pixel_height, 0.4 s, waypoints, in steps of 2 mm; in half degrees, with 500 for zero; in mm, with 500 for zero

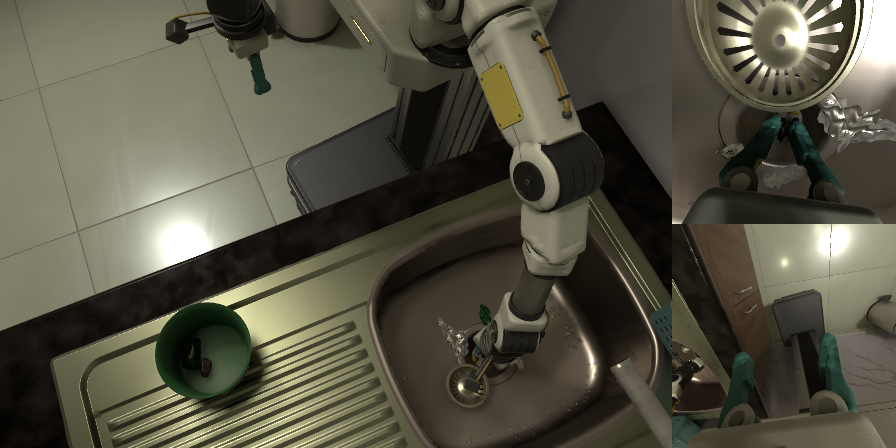R -125 715 549, 0 100 0, -49 0 87, 72. L 291 1122 197, 0 100 0, -60 0 80, 8. Camera 1780, 0 92 38, 100 -1 0

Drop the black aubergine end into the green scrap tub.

R248063532500500500500 L496326407488500497498
